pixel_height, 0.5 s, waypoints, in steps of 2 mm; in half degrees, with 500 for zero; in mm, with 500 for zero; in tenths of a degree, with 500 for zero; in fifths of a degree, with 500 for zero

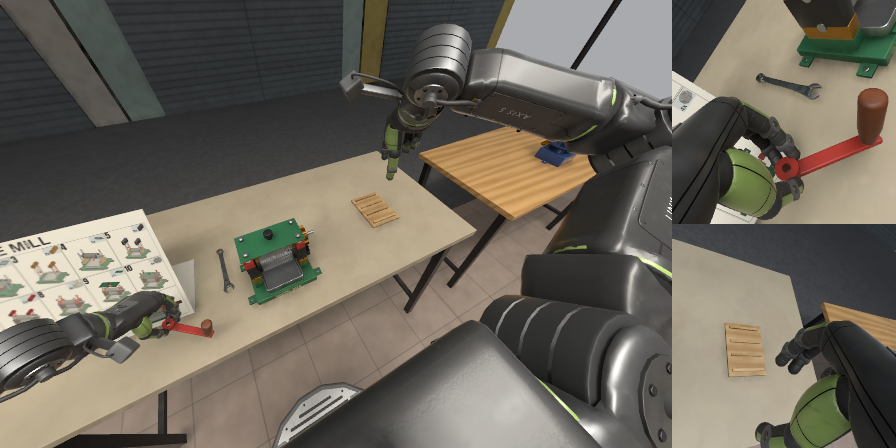R 116 264 423, 0 100 1, 12 -1 99, 58, tips 15 10 124, 24 83 125, 6 83 125, -10 41 66, -21 39 59. L -380 527 180, 0 100 0, -10 0 -100, 14, tips 15 -31 124, 24 -59 125, 5 -62 124, -10 -43 56, -22 -42 51. Base. Head -28 47. Camera 1422, 0 73 68, 100 0 0

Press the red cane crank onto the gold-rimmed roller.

R389163578500500500499t500500500i500501500m500501500l500501499 L167323447500500500486t501476490i498513495m500510496r499501501l501501501 B485442500
